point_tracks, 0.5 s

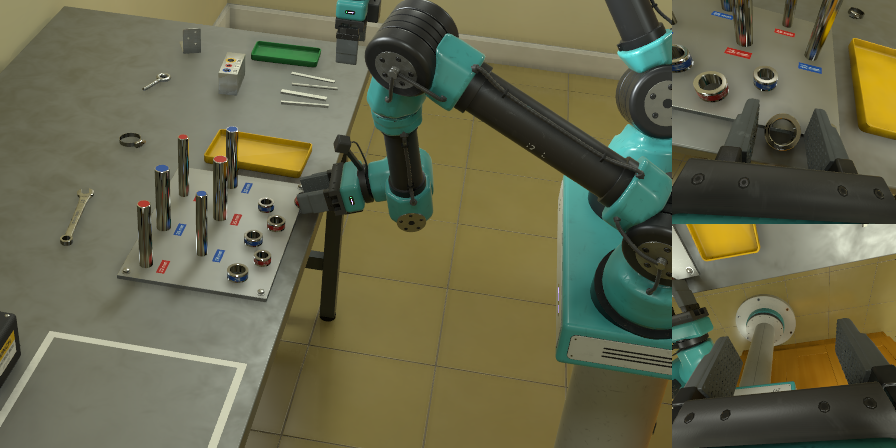R 28 -335 2097, -6 82 57, 17 -55 82, 94. L -51 -53 2015, -96 17 22, 9 -56 82, 47. Camera 1122, 6 -82 -57
0: (354.8, -16.3, 2.030)
1: (345.1, 57.2, 2.051)
2: (354.9, 31.7, 2.144)
10: (371.0, 181.5, 1.989)
11: (308.4, 183.8, 2.043)
12: (304.5, 203.8, 1.988)

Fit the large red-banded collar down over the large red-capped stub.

0: (354.7, -16.3, 2.030)
1: (345.1, 57.2, 2.051)
2: (354.9, 31.7, 2.144)
10: (370.8, 181.7, 1.990)
11: (307.1, 189.8, 2.027)
12: (305.5, 197.9, 2.005)
